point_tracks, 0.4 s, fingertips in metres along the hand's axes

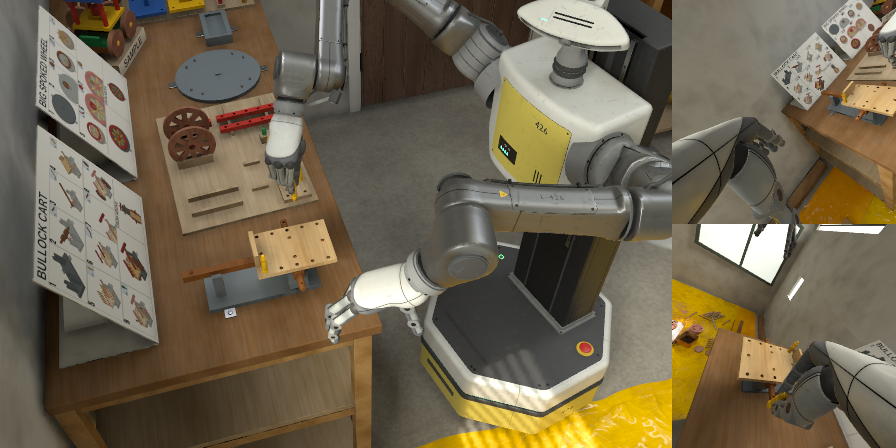R -90 -81 1446, 3 70 71, -26 69 -67, 1, tips 16 38 134, 17 62 135, 7 49 68, -11 47 60. L 62 150 1049, 3 67 74, 100 2 -6, 104, tips 9 10 133, 25 -112 135, 7 -113 135, -11 -113 131. Base. Camera 1174, -3 -67 -74
0: (287.1, 138.4, 1.360)
1: (293.1, 180.6, 1.453)
2: (290.0, 187.2, 1.439)
3 thumb: (0.016, 0.038, 0.134)
4 index: (0.017, 0.062, 0.135)
5 middle: (0.007, 0.049, 0.068)
6 ring: (-0.011, 0.047, 0.060)
10: (377.4, 273.0, 0.960)
11: (417.8, 323.4, 1.045)
12: (335.5, 321.3, 1.052)
13 thumb: (0.009, 0.010, 0.133)
14 index: (0.025, -0.112, 0.135)
15 middle: (0.007, -0.113, 0.135)
16 ring: (-0.011, -0.113, 0.131)
base: (0.000, 0.000, 0.000)

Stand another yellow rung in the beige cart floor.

0: (276.4, 172.5, 1.269)
1: (283.1, 215.7, 1.361)
2: (279.8, 222.7, 1.347)
3 thumb: (0.018, 0.047, 0.132)
4 index: (0.019, 0.053, 0.132)
10: (377.5, 272.9, 0.960)
11: (417.8, 323.2, 1.045)
12: (335.5, 321.1, 1.052)
